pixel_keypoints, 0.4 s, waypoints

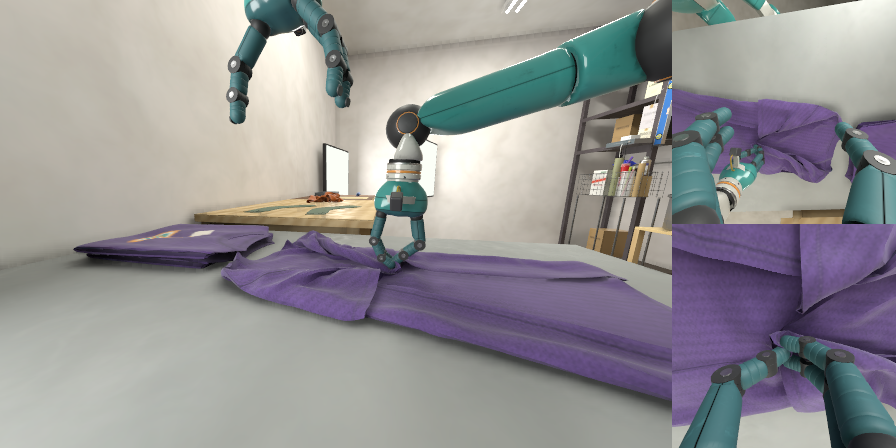R 109 69 420, -5 98 19, -95 -10 29, 0, tips 0 -2 140, 12 4 143, -12 5 144. L -59 -139 250, 1 100 3, -93 0 37, 115, tips 0 67 145, 12 -65 146, -12 -65 147. Base. Head -28 10. Camera 166, 0 -98 -17

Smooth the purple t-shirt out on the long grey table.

R563449488t500520487i500483491m500481490 L446151500402330497501294503t500500500i500500500m500500500 B500500500 E501500
